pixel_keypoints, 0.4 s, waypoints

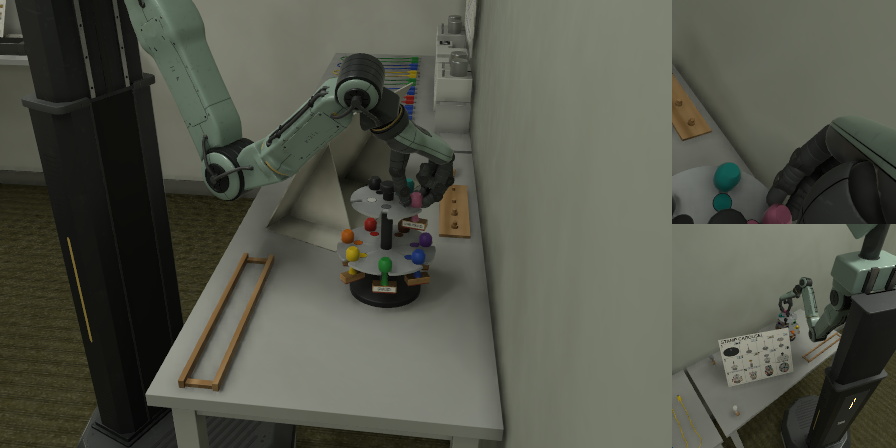R 144 -51 1176, -2 84 55, 96 -14 26, 16, tips 19 38 149, 30 73 150, 8 73 149, -14 52 67. Base. Camera 728, 0 -88 -47

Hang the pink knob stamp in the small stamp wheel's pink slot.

R585365500568458499589454501t500499500i500501500m500501500r500500500 B500500500
